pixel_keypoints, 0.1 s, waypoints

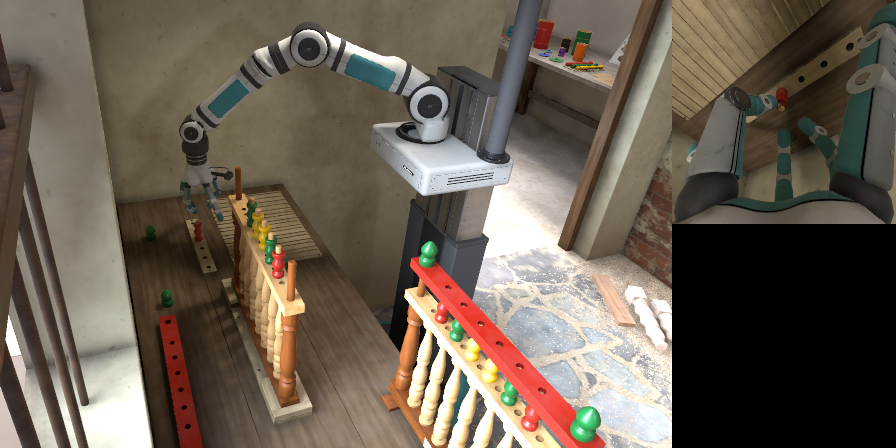R -416 -56 1672, -5 85 52, -92 17 -36, 38, tips 0 -27 146, 110 -36 132, 16 22 147, -16 22 147, -113 -37 129. Base. Camera 1004, 7 -85 -52

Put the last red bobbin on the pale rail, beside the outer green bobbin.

R358422507373471508352475507t500500500i504499496m500499499r499501500l500500500 B500500500
